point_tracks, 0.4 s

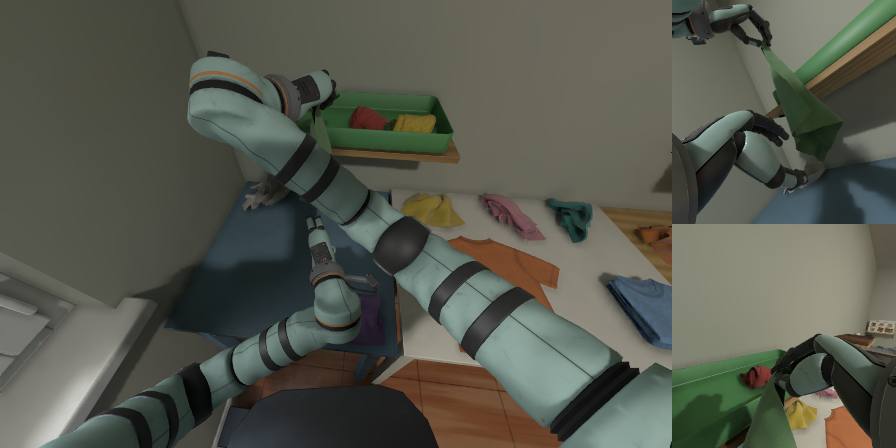R -33 -221 408, 3 -20 98, 88 -45 -12, 0, tips 14 40 102, 20 45 105, 4 44 103. L -31 19 526, -3 -23 97, 41 88 23, 48, tips 12 -10 105, 18 -70 105, 3 -70 105. Base. Head -3 41. Camera 1353, 1 -65 -76
0: (306.7, 71.3, 0.290)
1: (312.4, 104.6, 0.409)
2: (322.0, 98.9, 0.407)
3: (0.014, 0.040, 0.102)
4: (0.020, 0.045, 0.105)
5: (0.004, 0.044, 0.103)
10: (320.1, 248.9, 0.409)
11: (327.8, 243.7, 0.533)
12: (315.6, 218.5, 0.518)
13: (0.012, -0.010, 0.105)
14: (0.018, -0.070, 0.105)
15: (0.003, -0.070, 0.105)
base: (0.000, 0.000, 0.000)
head: (-0.049, 0.719)

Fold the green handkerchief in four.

0: (310.9, 59.9, 0.281)
1: (315.4, 98.1, 0.399)
2: (325.2, 92.1, 0.397)
3: (0.015, 0.052, 0.096)
4: (0.017, 0.033, 0.099)
5: (0.004, 0.041, 0.102)
10: (333.9, 250.8, 0.406)
11: (329.1, 240.0, 0.530)
12: (321.3, 213.9, 0.505)
13: (0.012, -0.009, 0.105)
